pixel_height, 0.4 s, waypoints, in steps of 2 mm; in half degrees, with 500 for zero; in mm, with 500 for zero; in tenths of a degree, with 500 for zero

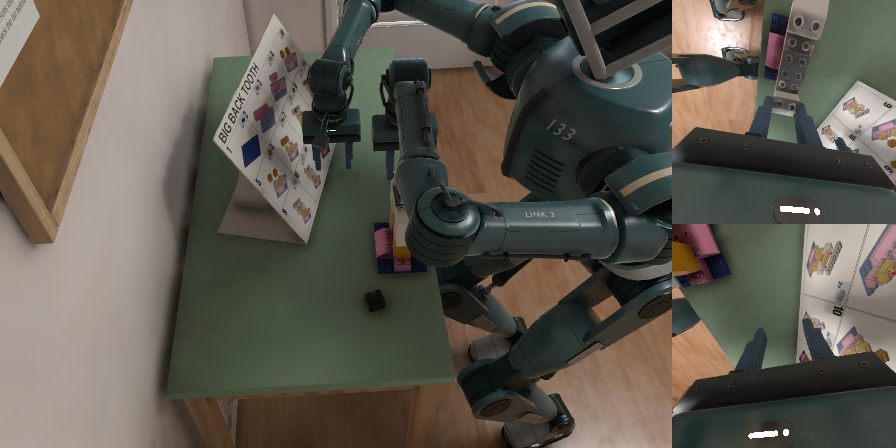R -33 866 917, 1 100 1, -100 1 -3, 51. L 96 808 827, -1 100 0, -100 -1 -3, 30. Base. Camera 1694, -2 76 65, 100 3 0

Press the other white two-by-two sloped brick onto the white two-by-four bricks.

R332162414 L400174438500500500489 B500500500
